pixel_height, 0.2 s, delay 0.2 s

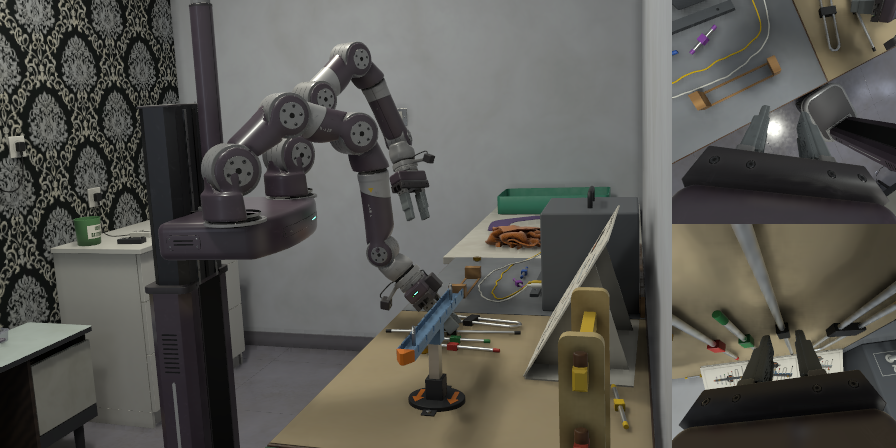R 228 508 1702, 65 75 -17, 25 0 97, 32. L 202 324 2126, 16 91 -39, -84 -9 -54, 40. Base. Camera 535, -1 16 99, 100 6 0

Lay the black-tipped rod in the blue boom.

R452325021500500500500 L416214211500500500500 B500500500
